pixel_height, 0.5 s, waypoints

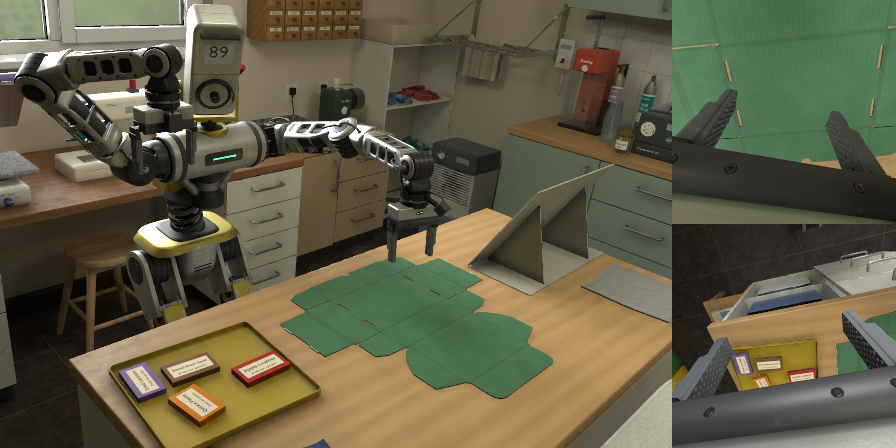R -320 438 1248, 0 100 0, 71 0 70, 110. L 226 632 1307, 6 100 -7, -90 2 -43, 90. Base. Camera 756, 3 40 92, 100 -8 0

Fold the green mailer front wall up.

R165162318 L420263102490463497500 B500500500
